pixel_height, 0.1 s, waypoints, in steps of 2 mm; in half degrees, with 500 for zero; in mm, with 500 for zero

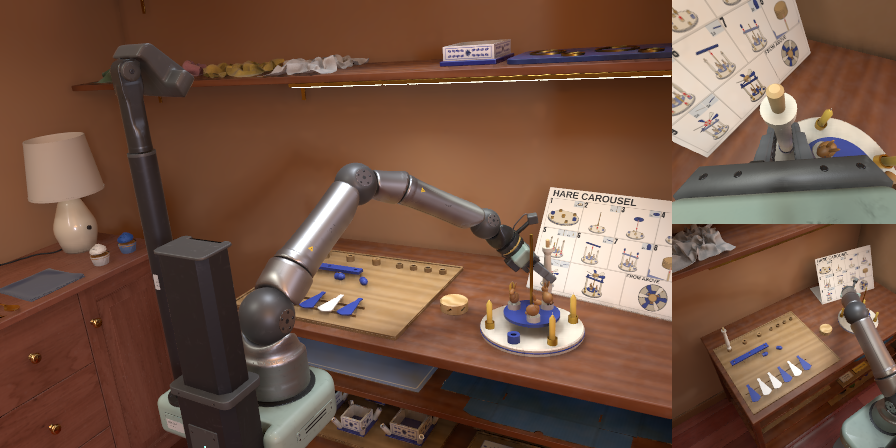R 481 699 1510, 71 70 -2, -2 -1 -100, 20. Camera 1594, -3 32 95, 100 10 0

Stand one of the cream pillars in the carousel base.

R548274448500500500518
